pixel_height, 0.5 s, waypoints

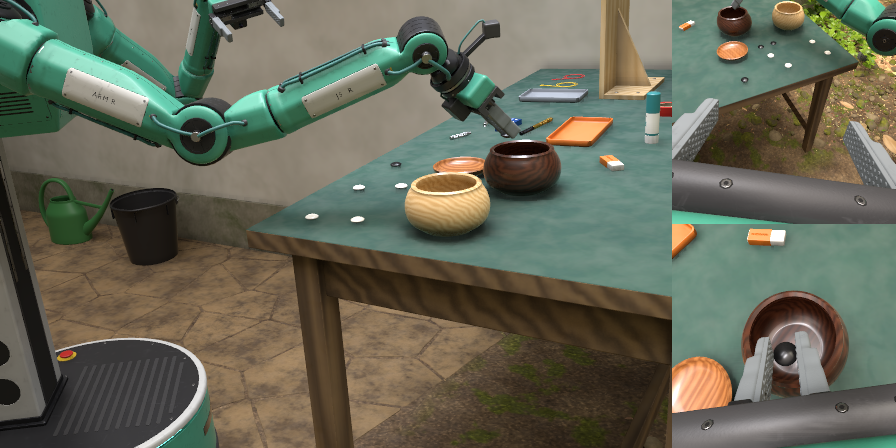R 251 316 1232, 65 73 22, 31 0 -95, 20. L -189 160 1670, 45 43 -78, -89 14 -44, 110. Camera 425, -3 35 94, 100 10 0

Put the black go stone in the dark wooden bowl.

R519143080498508504480 L253027265
